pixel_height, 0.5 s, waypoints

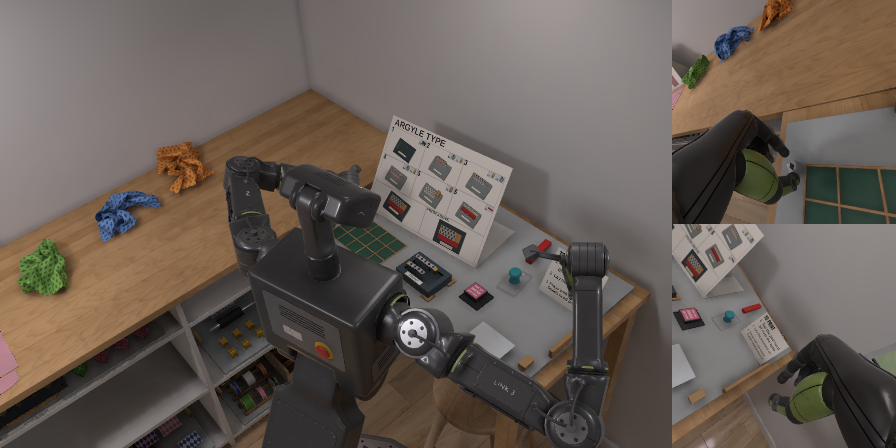R 382 1123 963, 1 100 0, 38 0 93, 6, tips 15 31 125, 16 62 126, 7 44 74, -10 40 66, -21 39 60. L -184 1388 1502, 1 100 -1, 93 -1 -37, 11, tips 15 -28 124, 15 -66 126, 6 -43 74, -10 -40 66, -21 -39 60. Base. Camera 1438, -7 67 73, 99 11 0

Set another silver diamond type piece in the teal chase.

R573288314500500500499t500499500i499501500m500500500r500500499l499500499 L324229037500499500500t500499500i500500500m500500500r500500500l500500500 B500500500
